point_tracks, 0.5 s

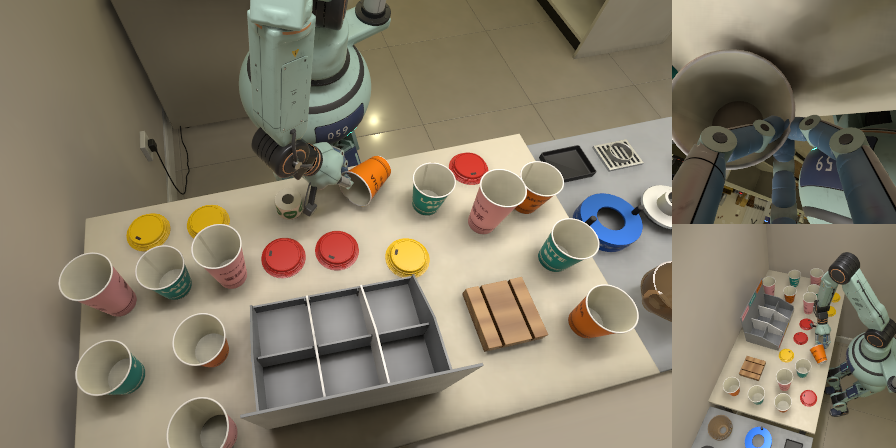R 14 -108 935, 43 7 90, -67 -64 37, 0, tips 0 -8 146, 6 5 146, -7 4 146. Base. Camera 823, 0 -48 -88
0: (316.1, 163.4, 0.827)
1: (344.6, 176.9, 0.931)
2: (338.5, 171.4, 0.939)
3: (0.000, -0.008, 0.146)
4: (0.006, 0.005, 0.146)
5: (-0.007, 0.004, 0.146)
base: (0.000, 0.000, 0.000)

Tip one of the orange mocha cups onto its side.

0: (316.5, 166.3, 0.836)
1: (346.5, 181.1, 0.938)
2: (336.3, 171.9, 0.951)
3: (0.000, -0.017, 0.147)
4: (0.013, 0.009, 0.146)
5: (-0.014, 0.009, 0.146)
